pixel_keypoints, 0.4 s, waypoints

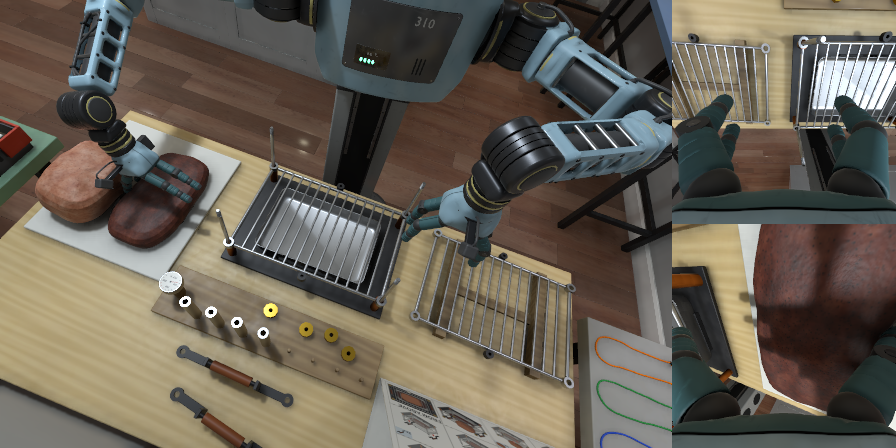R -392 -72 764, 24 59 77, -91 -13 39, 112, tips 19 -93 114, 19 96 111, -19 96 111, -19 -93 114. L 185 27 579, -14 49 86, -93 -35 5, 105, tips 18 61 131, 19 -61 131, -19 -61 131, -19 61 131. Base. Camera 744, 13 -48 -87

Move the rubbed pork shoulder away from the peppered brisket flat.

R289389498348451495309444500t500499499i500487510m500493506r500499499 L639467500573504500637541500i500500500m500501500r500499500 B500500500
